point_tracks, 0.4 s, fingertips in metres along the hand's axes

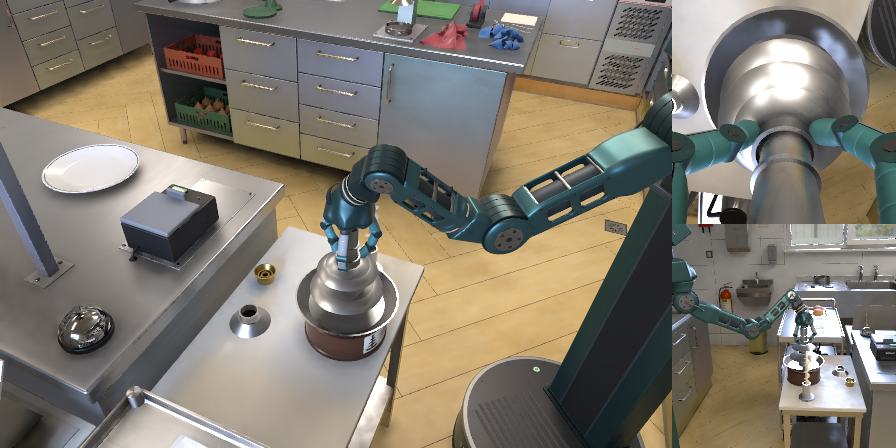R 24 61 974, -2 78 62, 74 43 -52, 44, tips 0 -29 152, 26 15 152, -27 16 152. Base. Camera 881, 2 -78 -62
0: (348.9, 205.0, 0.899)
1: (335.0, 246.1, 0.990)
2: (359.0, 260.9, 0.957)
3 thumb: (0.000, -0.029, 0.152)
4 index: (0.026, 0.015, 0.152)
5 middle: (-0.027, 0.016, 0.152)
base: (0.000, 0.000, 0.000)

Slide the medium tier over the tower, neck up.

0: (348.1, 205.7, 0.899)
1: (334.0, 246.1, 0.992)
2: (359.4, 262.0, 0.956)
3 thumb: (0.000, -0.032, 0.152)
4 index: (0.028, 0.017, 0.152)
5 middle: (-0.030, 0.017, 0.152)
